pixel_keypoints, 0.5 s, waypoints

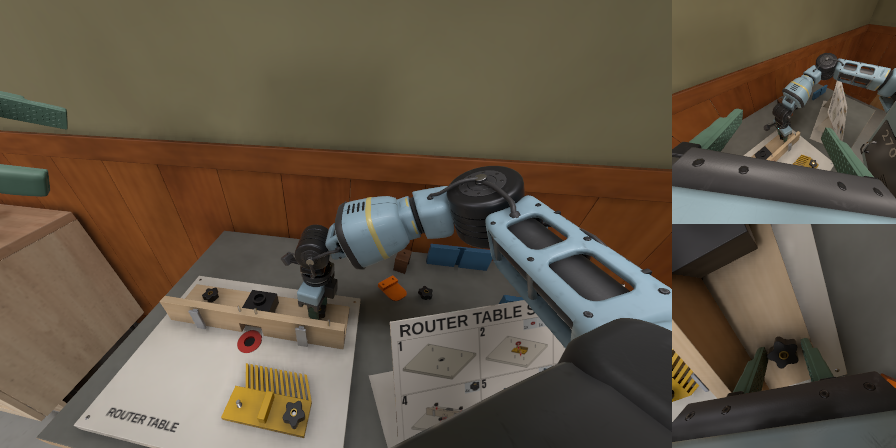R -43 216 628, 0 82 58, 33 -55 77, 47. L -263 -71 220, 74 2 67, 49 65 -57, 110. Base. Camera 594, 0 -82 -57

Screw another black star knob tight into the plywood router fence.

R480577501492638513473616489 L061301499 B500500500
